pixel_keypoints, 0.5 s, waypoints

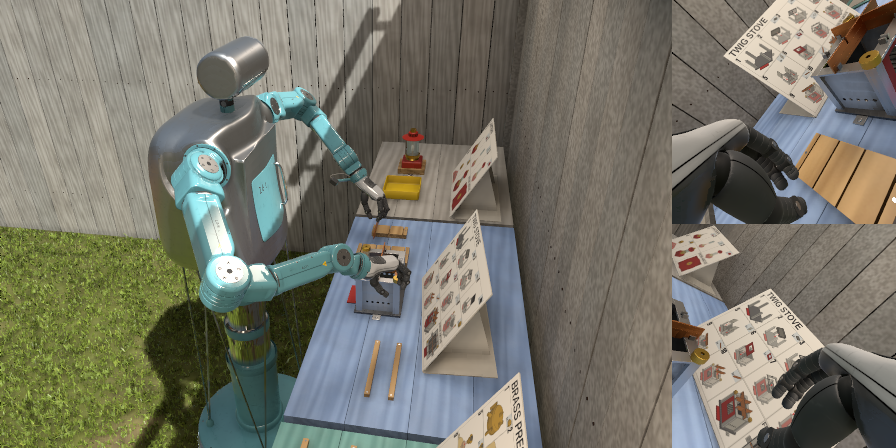R 148 165 1455, 35 74 58, 85 -51 14, 32, tips 16 23 124, 24 71 125, 6 70 125. L 133 -26 1929, 10 88 46, -84 -17 52, 18, tips 15 -30 124, 24 -63 126, 6 -63 125. Base. Camera 1073, -3 -87 -50

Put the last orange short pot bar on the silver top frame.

R542545500546603500565585500t500500500i500500500m500500500 L536440549532485546544486550t500500500i500500500m500500500 B500500500
